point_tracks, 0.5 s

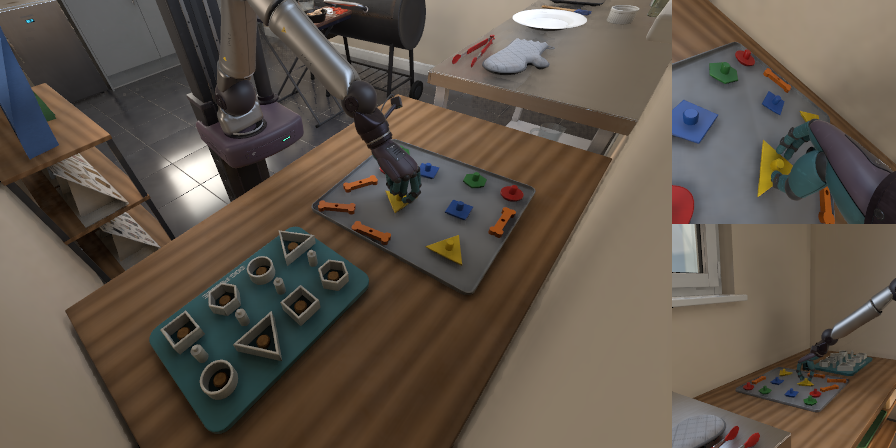R 155 -76 787, 6 69 72, 73 46 -50, 25, tips 15 27 124, 24 67 125, 6 67 125, -10 40 66, -21 39 60. Base. Camera 564, -7 -69 -72
0: (403.7, 149.4, 0.701)
1: (391.6, 188.0, 0.798)
2: (407.2, 195.6, 0.776)
3: (0.015, 0.027, 0.124)
4: (0.024, 0.067, 0.125)
5: (0.006, 0.067, 0.125)
6: (-0.010, 0.040, 0.066)
7: (-0.021, 0.039, 0.060)
base: (0.000, 0.000, 0.000)

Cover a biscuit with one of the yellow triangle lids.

0: (403.4, 150.9, 0.703)
1: (392.6, 189.7, 0.799)
2: (405.7, 196.2, 0.780)
3: (0.015, 0.030, 0.124)
4: (0.024, 0.063, 0.125)
5: (0.006, 0.063, 0.125)
6: (-0.010, 0.040, 0.067)
